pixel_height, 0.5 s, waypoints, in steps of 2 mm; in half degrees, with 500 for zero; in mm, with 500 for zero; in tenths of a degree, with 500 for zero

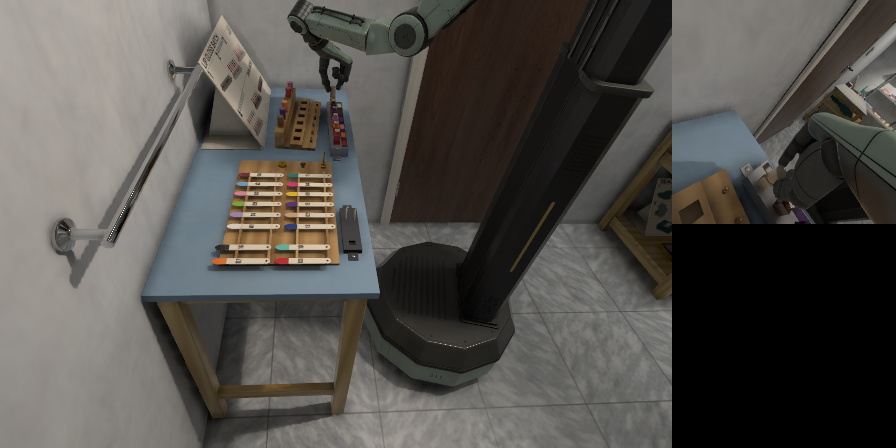R 26 551 1258, 0 100 1, 90 0 43, 9, tips 14 35 148, 21 75 150, 8 53 80, -14 49 71. Base. Camera 1415, 4 69 72, 100 -6 0

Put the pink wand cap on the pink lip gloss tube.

R321078442499431500504t505497500i500504500m500500508r500499507 B500500500
